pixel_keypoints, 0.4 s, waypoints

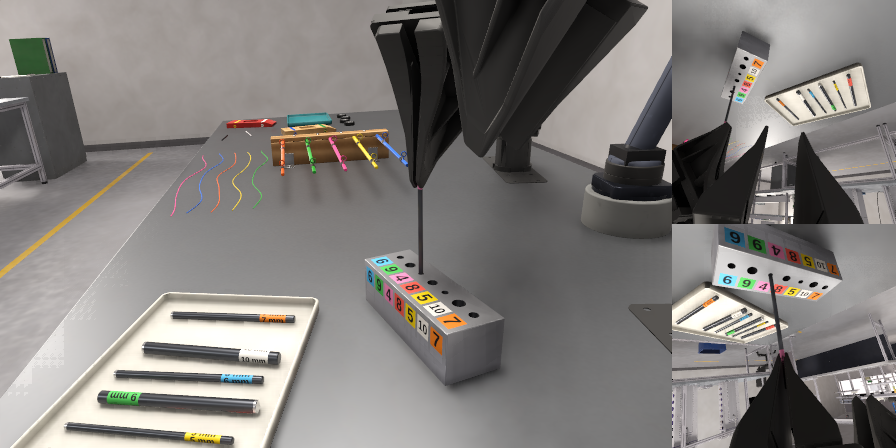R 69 -42 389, -34 88 -34, 85 13 -51, 2. L 82 -47 232, -34 69 64, -76 20 -61, 30. Camera 1039, -5 -93 -36

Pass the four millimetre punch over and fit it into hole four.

R621269509573432503593435509 L866065499637363500692350500
